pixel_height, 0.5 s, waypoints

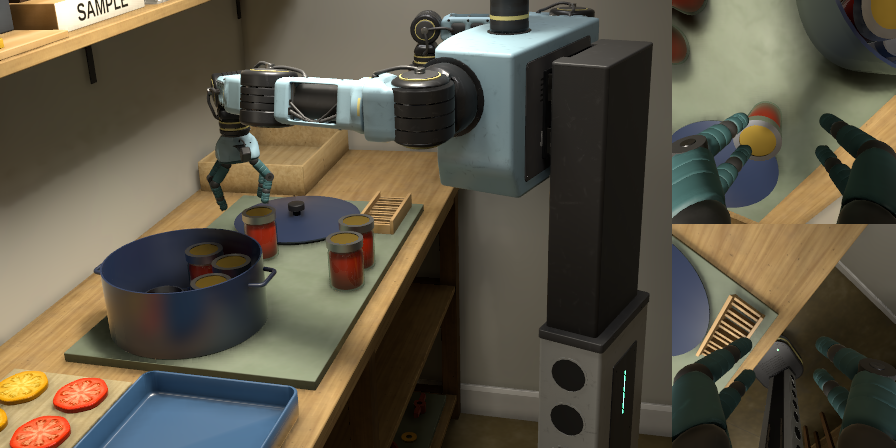R 175 568 2007, 0 100 0, 94 0 35, 60, tips 18 -38 131, 19 38 131, -19 39 131, -19 -38 131. L -225 611 1716, 0 100 0, -95 0 -31, 67, tips 19 42 131, 19 -42 131, -19 -42 131, -19 42 131. Base. Camera 777, -2 37 93, 100 6 0

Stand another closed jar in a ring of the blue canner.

R428124209500500500501t500500500i500500500m500500500r500500500 L241197165500500500501t500500500m500500500 B501507446
